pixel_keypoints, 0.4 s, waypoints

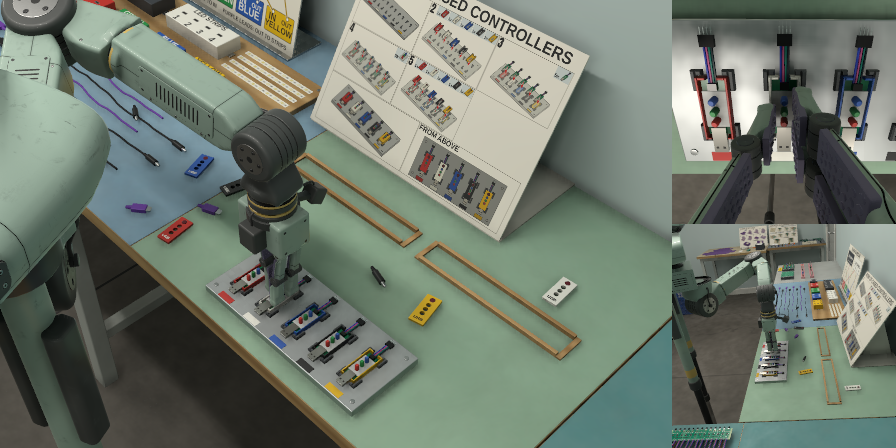R -80 83 1301, 0 72 69, 69 50 -53, 12. Base. Camera 1006, 0 -72 -69

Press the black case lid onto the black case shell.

R429441516421521520445553510 B500500500
